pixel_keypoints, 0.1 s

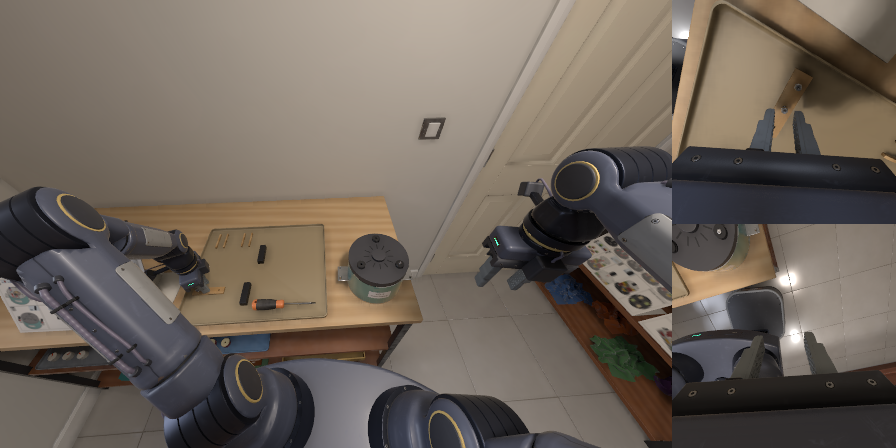R 295 103 408, 0 68 73, 99 8 -7, 48. L -435 205 744, 0 68 73, -44 -66 61, 22. Base. Camera 1593, 0 -68 -74

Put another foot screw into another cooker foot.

R704521500 L352565509 B500500500
